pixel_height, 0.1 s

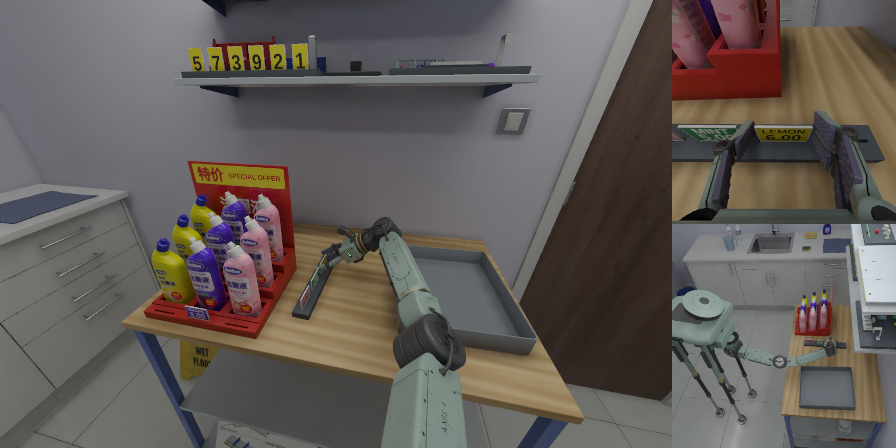R -41 509 712, -78 58 21, 26 0 97, 73. Base. Camera 557, 0 46 89, 100 0 0

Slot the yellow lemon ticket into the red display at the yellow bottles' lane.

R323260049500500500482 B500500500
